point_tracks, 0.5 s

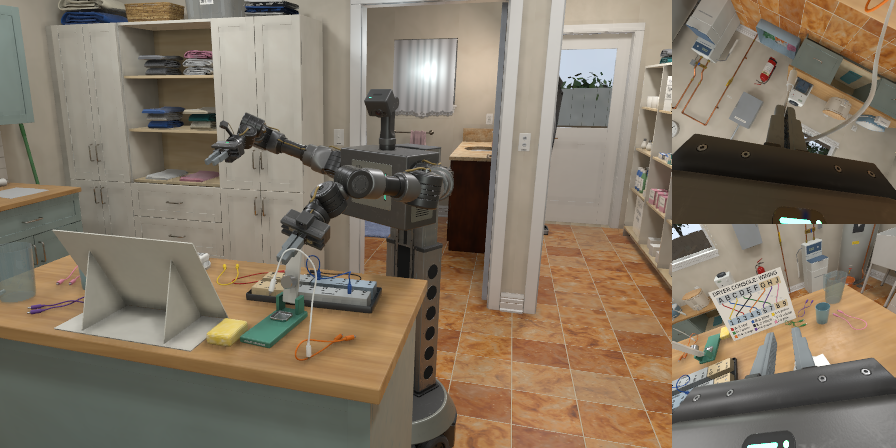R -438 -220 1895, -46 54 -70, -87 -12 48, 22. L -119 75 1219, -49 65 -58, 87 37 -31, 3. Base. Camera 631, 0 -97 -25
0: (231.1, 145.7, 1.980)
1: (215.3, 161.0, 1.885)
2: (206.2, 160.2, 1.905)
10: (309.9, 221.9, 1.289)
11: (287.0, 258.2, 1.215)
12: (278.4, 254.2, 1.222)
base: (0.000, 0.000, 0.000)

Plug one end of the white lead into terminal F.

0: (231.2, 145.7, 1.979)
1: (215.5, 160.9, 1.884)
2: (206.3, 160.2, 1.905)
10: (308.2, 220.6, 1.288)
11: (285.5, 256.4, 1.212)
12: (276.7, 252.8, 1.221)
